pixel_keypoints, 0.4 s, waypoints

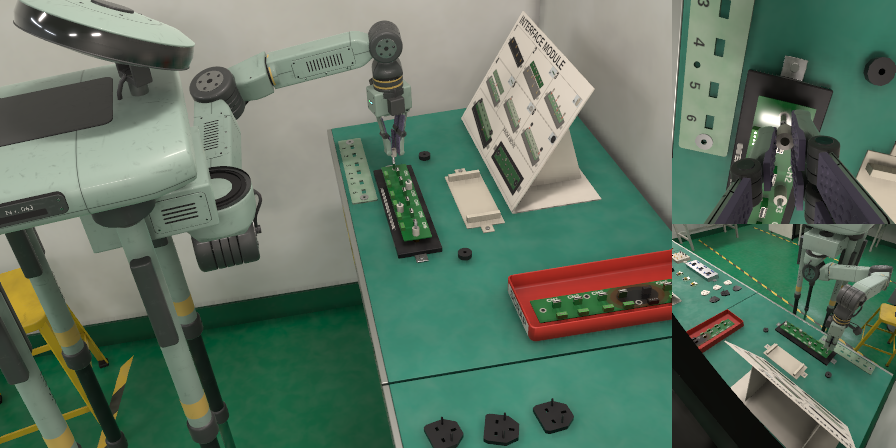R 127 -175 1641, 11 80 59, 93 -29 21, 10. Base. Camera 939, -11 -80 -59

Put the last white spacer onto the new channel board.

R553325509552398509561393508 B500500500
